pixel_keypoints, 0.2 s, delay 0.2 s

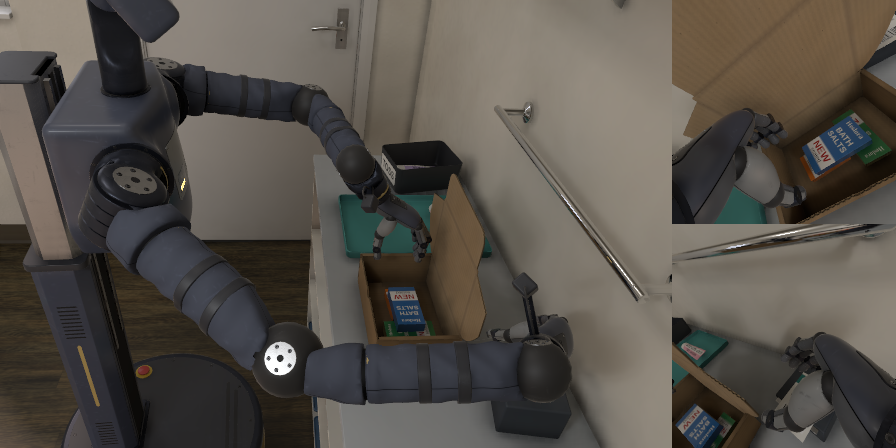R 290 169 872, -27 10 96, 95 -13 28, 68, tips 15 5 124, 21 88 125, 4 88 125, -12 89 122, -27 91 109. L 128 62 1115, -7 84 54, -100 -2 -9, 68, tips 15 -5 125, 21 -88 126, 4 -88 126, -12 -89 122, -27 -88 109. Base. Camera 1611, 6 -80 -59

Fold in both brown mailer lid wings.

R736663507661657507709642507t500500500i500500500m500501500l500500500 L564408588537486562579490559t500500500i500500500m500500500r500500500l500500500 B500500500
